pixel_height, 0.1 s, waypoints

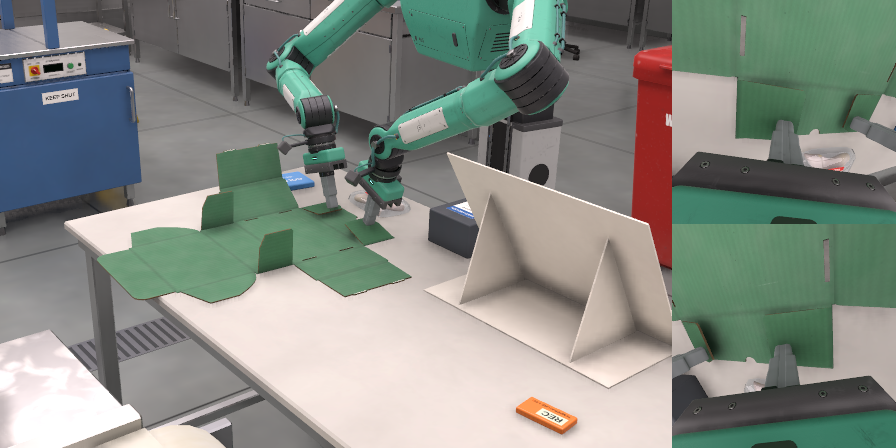R -4 736 1925, 18 94 -28, -53 34 78, 0. L 78 726 1804, -19 94 29, -51 -34 79, 0. Base. Camera 759, 0 38 93, 100 -1 0

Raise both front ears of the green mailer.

R331203019500500500501 L368221026501500501501 B500500500
